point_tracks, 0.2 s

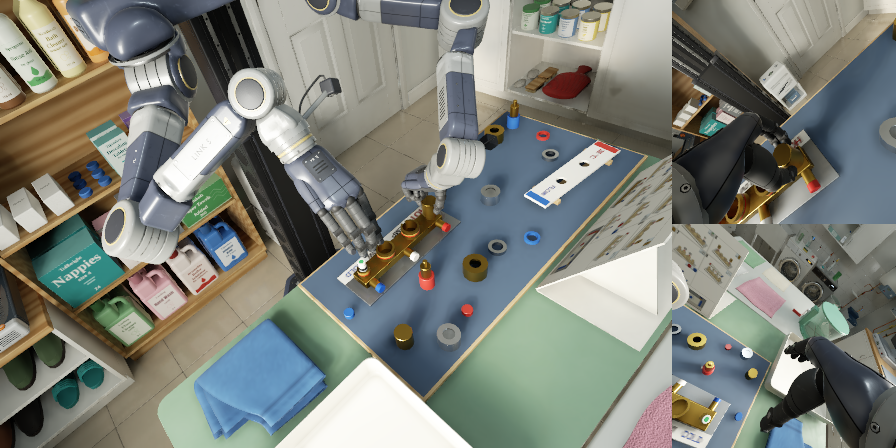R 22 -3 667, 22 66 72, 64 45 -62, 96, tips 15 -12 123, 21 106 124, 4 106 125, -13 107 122, -28 104 102. L 214 -47 960, 22 66 72, 53 54 -66, 30, tips 14 -23 124, 23 -68 126, 5 -69 126, -10 -43 56, -22 -42 51. Base. Camera 780, -22 -66 -71
0: (331.5, 163.6, 0.581)
1: (325.8, 205.7, 0.703)
2: (374.2, 238.9, 0.631)
3: (0.015, -0.012, 0.123)
4: (0.021, 0.106, 0.124)
5: (0.004, 0.106, 0.125)
6: (-0.013, 0.107, 0.122)
7: (-0.028, 0.104, 0.102)
10: (425.4, 162.2, 0.874)
11: (436.2, 208.2, 0.944)
12: (421.4, 197.0, 0.977)
13: (0.014, -0.023, 0.124)
14: (0.023, -0.068, 0.126)
15: (0.005, -0.069, 0.126)
16: (-0.010, -0.043, 0.056)
17: (-0.022, -0.042, 0.051)
base: (0.000, 0.000, 0.000)

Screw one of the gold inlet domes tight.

0: (331.4, 163.8, 0.581)
1: (325.7, 205.9, 0.703)
2: (374.2, 239.1, 0.631)
10: (424.8, 162.5, 0.875)
11: (436.9, 208.4, 0.944)
12: (419.6, 197.3, 0.978)
13: (0.015, -0.021, 0.124)
14: (0.023, -0.072, 0.126)
15: (0.004, -0.072, 0.126)
